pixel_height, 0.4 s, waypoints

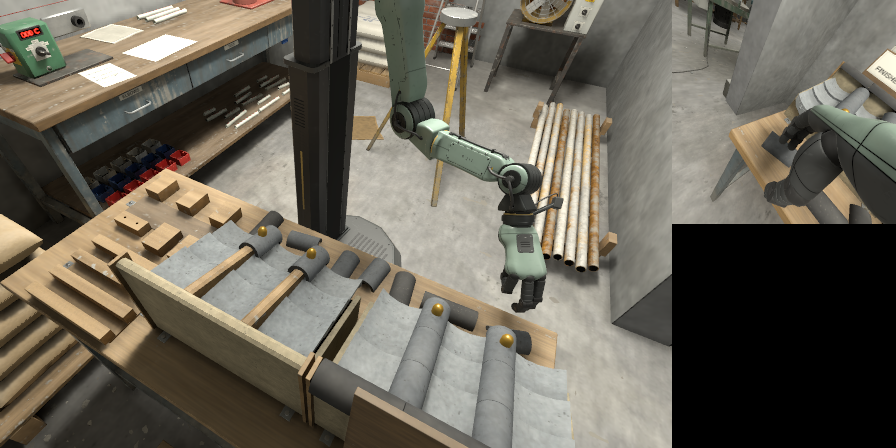R 449 698 470, 7 100 -6, -4 -6 -100, 68, tips 20 13 149, 31 100 150, 8 100 150, -13 49 79. Base. Camera 788, 2 72 69, 100 -3 0

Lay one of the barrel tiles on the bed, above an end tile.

R507329059507516507501t500500500i500500500m500500500r500500499 B500500501
